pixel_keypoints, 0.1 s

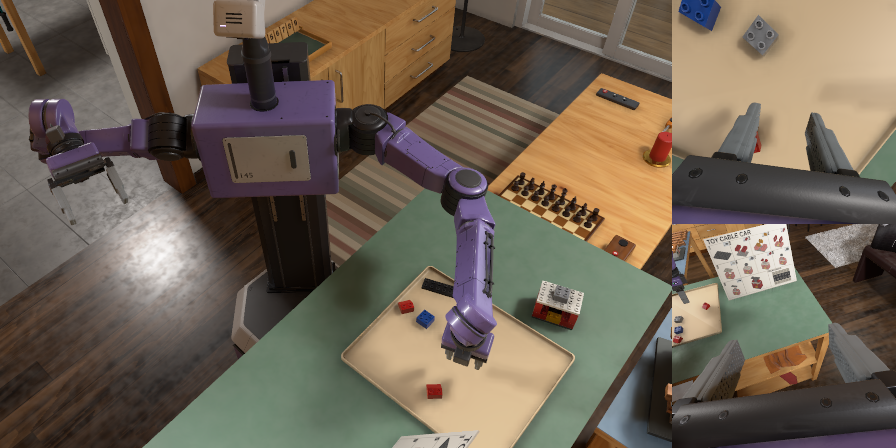R -468 -34 1183, 50 85 -15, -82 40 -41, 94. L 278 287 1299, 12 52 84, 91 27 -30, 51. Camera 2033, -5 -67 -74

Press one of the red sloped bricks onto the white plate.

L617681496629718499596709492
